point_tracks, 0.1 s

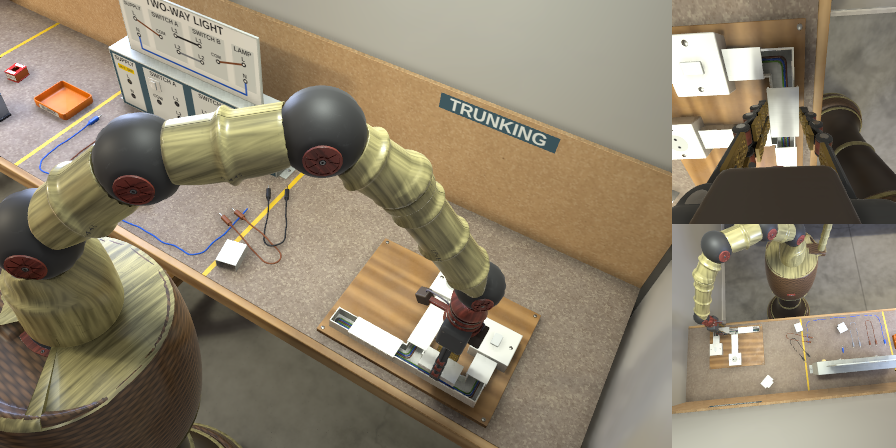R 210 270 1218, -8 62 78, -54 63 -56, 44. Base. Camera 1176, 3 -65 -76
0: (456.1, 330.8, 1.124)
1: (449.2, 348.4, 1.235)
2: (434.5, 372.9, 1.200)
base: (0.000, 0.000, 0.000)

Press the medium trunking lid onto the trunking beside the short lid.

0: (455.6, 330.5, 1.124)
1: (447.7, 349.8, 1.233)
2: (435.2, 370.8, 1.203)
